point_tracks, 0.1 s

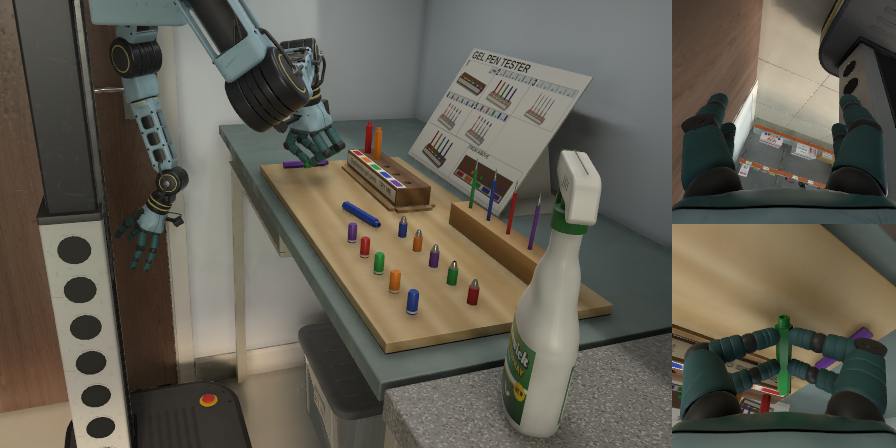R -40 -123 1190, 13 87 48, -74 -24 63, 6, tips 19 -11 108, 19 11 108, -19 11 108, -19 -11 108. L -530 68 1494, -54 80 25, 54 57 -62, 112, tips 19 66 131, 19 -66 131, -19 -66 131, -19 66 131. Base. Camera 1323, 5 -92 -40
0: (307.0, 107.8, 1.132)
1: (320.3, 164.6, 1.182)
2: (311.4, 162.5, 1.198)
3: (0.019, -0.011, 0.108)
4: (0.019, 0.011, 0.108)
5: (-0.019, 0.011, 0.108)
6: (-0.019, -0.011, 0.108)
10: (152.8, 211.9, 1.463)
11: (139.8, 264.4, 1.453)
12: (123.5, 234.3, 1.535)
13: (0.019, 0.066, 0.131)
14: (0.019, -0.066, 0.131)
15: (-0.019, -0.066, 0.131)
16: (-0.019, 0.066, 0.131)
base: (0.000, 0.000, 0.000)

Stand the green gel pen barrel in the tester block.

0: (305.4, 104.0, 1.113)
1: (327.7, 157.1, 1.172)
2: (324.7, 153.5, 1.188)
3: (0.019, -0.009, 0.108)
4: (0.019, 0.008, 0.107)
5: (-0.019, 0.008, 0.107)
6: (-0.019, -0.009, 0.106)
10: (152.9, 211.9, 1.463)
11: (139.9, 264.4, 1.453)
12: (123.6, 234.3, 1.535)
